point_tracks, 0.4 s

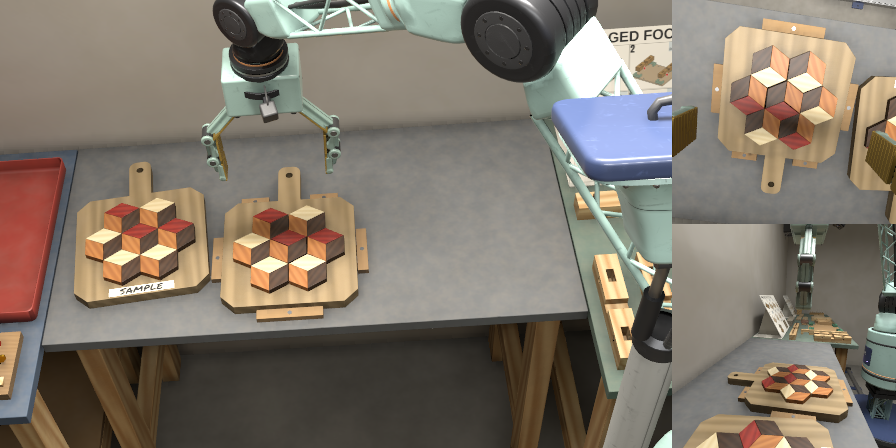R -101 -93 1724, 6 64 76, -100 7 2, 166. Base. Camera 2285, -6 -65 -76
0: (267.6, 117.2, 1.633)
1: (330.2, 164.7, 1.722)
2: (220.8, 172.1, 1.726)
base: (0.000, 0.000, 0.000)

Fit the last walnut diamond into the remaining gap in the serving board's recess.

0: (267.5, 118.0, 1.634)
1: (332.9, 165.2, 1.723)
2: (218.2, 173.2, 1.728)
